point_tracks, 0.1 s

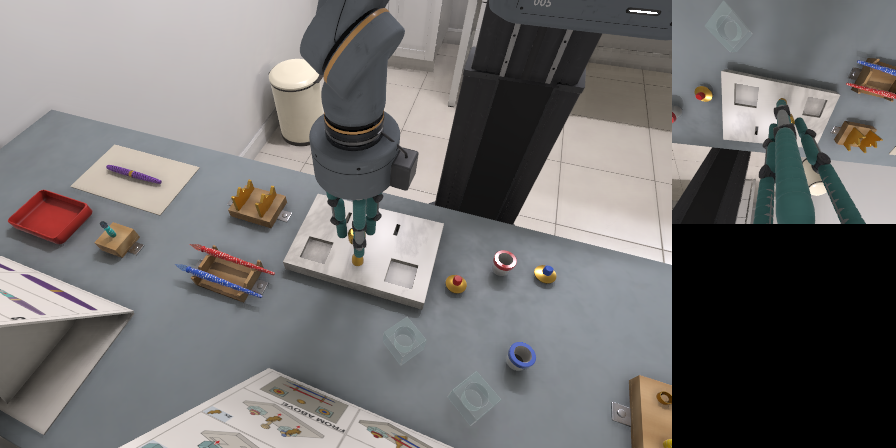R 32 17 576, 6 60 80, -82 48 -30, 35. Camera 571, -6 -60 -80
0: (354.7, 179.2, 0.480)
1: (370.5, 225.2, 0.584)
2: (341.4, 243.0, 0.568)

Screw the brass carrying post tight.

0: (354.6, 179.3, 0.480)
1: (365.8, 228.2, 0.581)
2: (346.3, 240.2, 0.570)
